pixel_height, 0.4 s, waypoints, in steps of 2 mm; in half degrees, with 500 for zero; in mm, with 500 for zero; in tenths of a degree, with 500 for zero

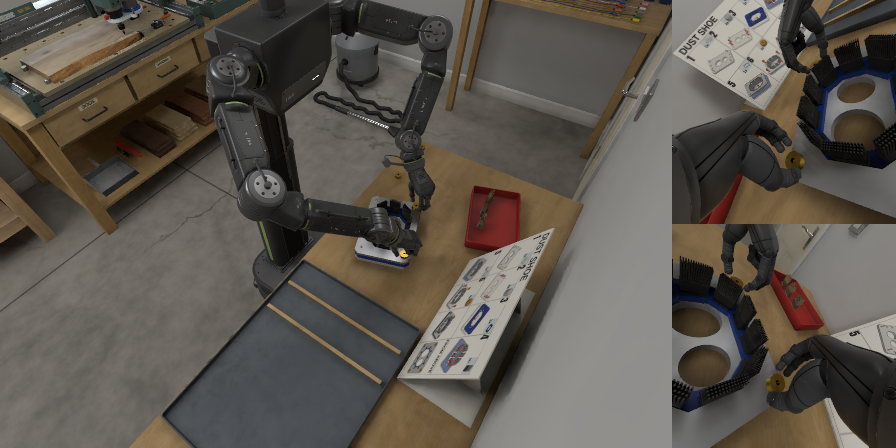R 147 962 672, -1 100 0, 95 1 30, 29, tips 12 18 105, 20 60 105, 5 61 106, -8 34 56, -18 33 50. L 206 961 853, 0 100 0, -45 0 89, 29, tips 13 -19 104, 20 -60 105, 5 -60 105, -8 -34 55, -18 -33 49. Base. Camera 1873, -4 78 63, 100 5 0

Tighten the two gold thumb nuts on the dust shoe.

R403253449500493499489t500506500i500495500m500494499r500500500l500500500 L416205449501492500493t500497500i500504500m500504500r500500501l500500500 B500500500
